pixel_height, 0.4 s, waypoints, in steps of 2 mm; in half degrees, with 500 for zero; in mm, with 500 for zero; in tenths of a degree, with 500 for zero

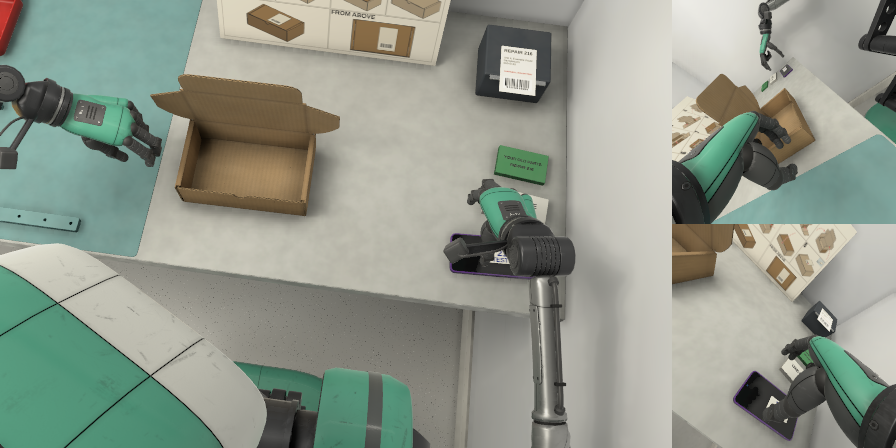R 256 936 336, 0 100 1, -4 -1 100, 87, tips 15 -4 125, 24 98 126, 7 98 125, -10 40 66, -21 39 60. L -302 927 453, 20 98 1, -97 20 11, 32, tips 15 -23 124, 24 -70 125, 6 -70 125, -10 -40 66, -22 -39 60. Base. Camera 1829, 2 94 34, 100 -3 0

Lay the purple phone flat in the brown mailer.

R501240443499516500499t500500500i500500500m500500500r500500500l500500500 L135155451500500500499t500500500i500500500m500500501r500500500l501500500 B500500499
